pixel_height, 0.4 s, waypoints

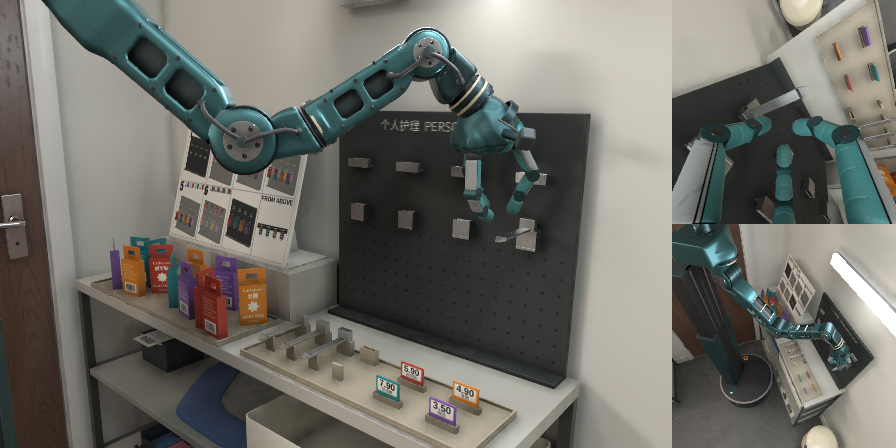R 232 151 816, 20 96 18, -96 16 22, 32, tips 0 -26 152, 18 10 150, -22 13 152. Base. Camera 427, 0 21 98, 100 0 0

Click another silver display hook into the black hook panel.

R410256184493500510505t500500500i505503502m499500500 B500500500
